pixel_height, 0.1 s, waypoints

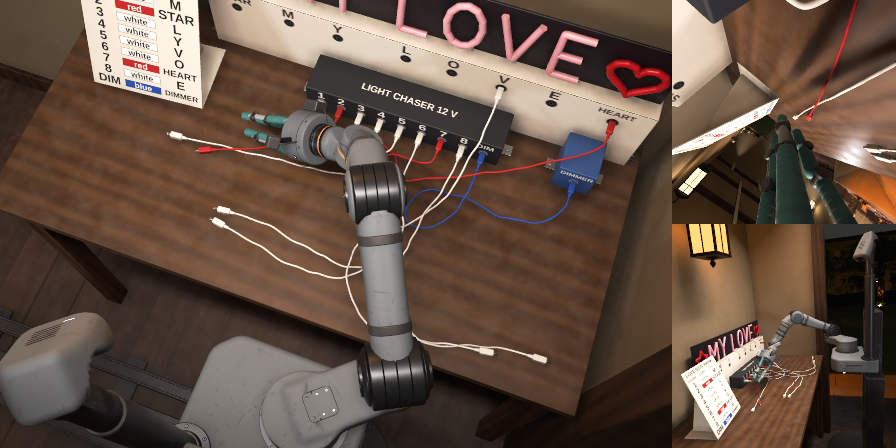R -187 1420 779, -73 50 46, 43 86 -27, 26. Base. Camera 1522, -1 93 36, 100 1 0

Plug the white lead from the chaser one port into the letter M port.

R211129071500471500500 B500500500
